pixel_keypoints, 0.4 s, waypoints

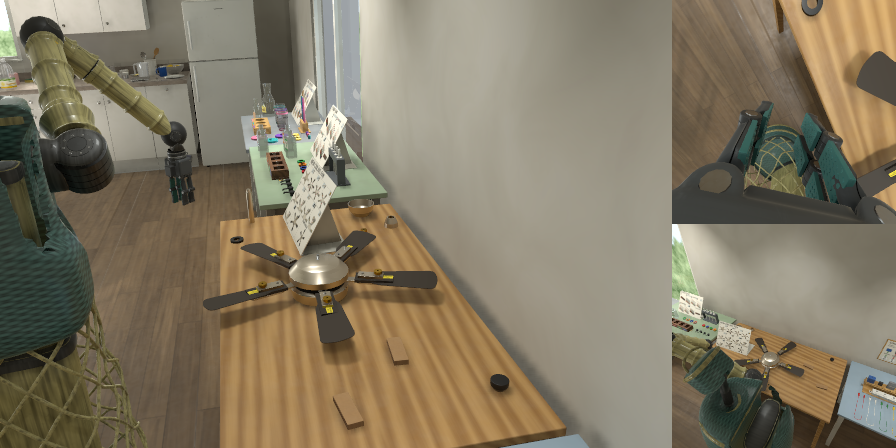R -547 -95 2051, 4 92 39, 84 18 -52, 38. Base. Camera 1708, -4 -92 -39

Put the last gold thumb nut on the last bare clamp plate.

R343411500342457501353461500 B569497442
